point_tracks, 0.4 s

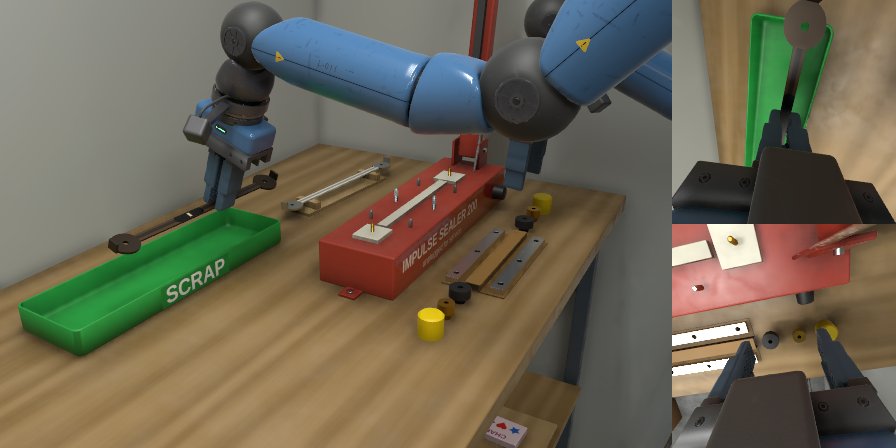R 284 -78 1044, -6 90 44, 53 -34 78, 75. L -153 -37 909, -26 79 55, 78 51 -36, 11. Camera 428, -1 -92 -40
0: (537.3, 93.7, 0.992)
1: (512.2, 180.6, 1.007)
2: (532.0, 162.7, 1.081)
10: (235.9, 114.7, 0.843)
11: (227.4, 200.7, 0.903)
12: (210.7, 189.1, 0.914)

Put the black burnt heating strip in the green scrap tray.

0: (537.2, 94.0, 0.992)
1: (512.1, 180.8, 1.007)
2: (531.9, 162.9, 1.081)
10: (212.6, 129.8, 0.837)
11: (202.1, 212.9, 0.899)
12: (191.2, 205.2, 0.906)
